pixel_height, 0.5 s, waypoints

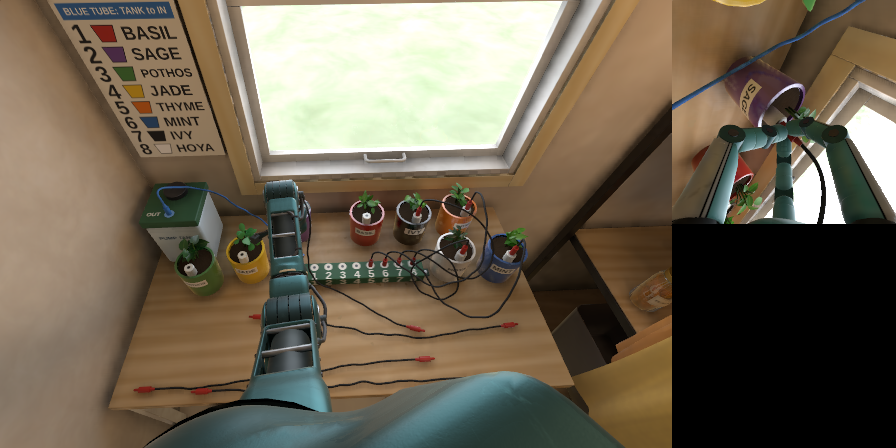R -121 687 588, -4 64 77, 1 -77 64, 2, tips 0 -5 145, 10 6 150, -10 6 150. Base. Head -40 52. Camera 834, 0 78 62, 100 0 0

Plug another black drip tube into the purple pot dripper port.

R292213141498500500530t500482507i514508504m487508504 B500500500 E500500
